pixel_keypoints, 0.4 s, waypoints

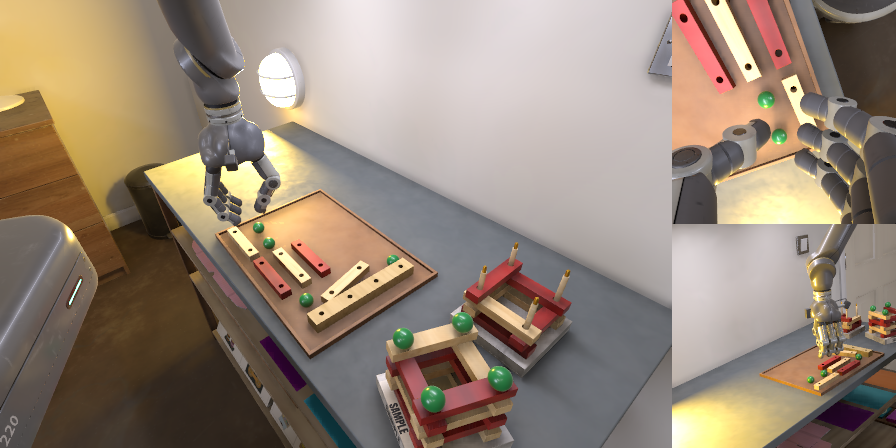R -175 -38 753, 6 80 60, -98 15 -10, 24, tips 0 -25 176, 30 23 178, 0 23 178, -30 23 178. Base. Camera 531, -6 -80 -60

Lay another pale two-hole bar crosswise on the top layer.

R388416555410486558392497542t500500500i500500500m500499500r500499500 B500500500
